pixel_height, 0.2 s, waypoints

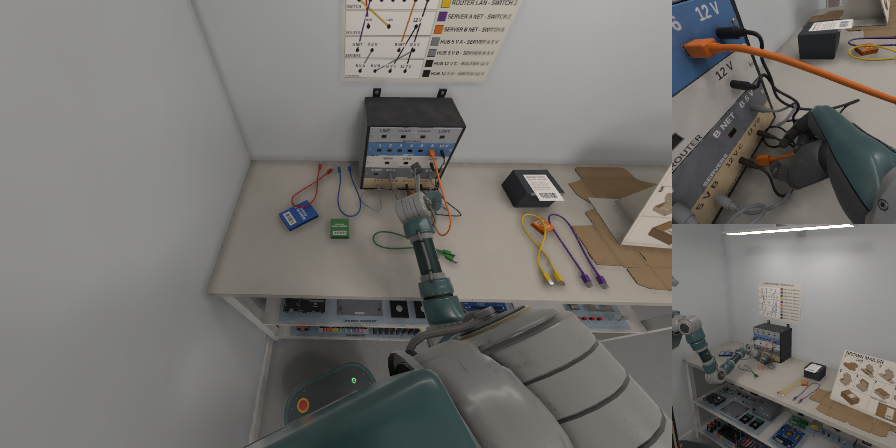R 275 604 538, -12 70 71, 99 7 10, 12, tips 15 28 124, 15 65 126, 6 44 74, -10 40 66, -22 39 60. Base. Camera 633, 0 82 58, 100 0 0

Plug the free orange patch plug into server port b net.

R416196020501497501501t500500500i500500500m500500500r500500500l500500500 B500500500
